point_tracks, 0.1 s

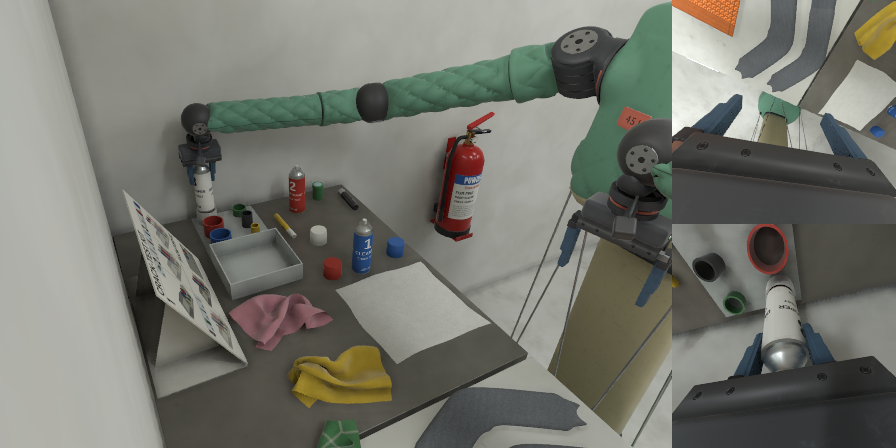R -403 -138 1428, -15 68 72, -88 23 -41, 51. L 410 81 733, -3 84 54, -65 -43 62, 110. Base. Camera 838, 3 -84 -55
0: (198.7, 145.1, 1.342)
1: (212.6, 174.7, 1.442)
2: (189.0, 179.3, 1.413)
10: (630.1, 209.3, 0.668)
11: (561.2, 255.8, 0.774)
12: (645.9, 298.1, 0.693)
base: (0.000, 0.000, 0.000)

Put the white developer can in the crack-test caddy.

0: (198.9, 146.9, 1.344)
1: (211.0, 176.7, 1.443)
2: (191.0, 180.6, 1.418)
10: (630.1, 209.4, 0.668)
11: (561.2, 255.8, 0.774)
12: (645.8, 298.2, 0.693)
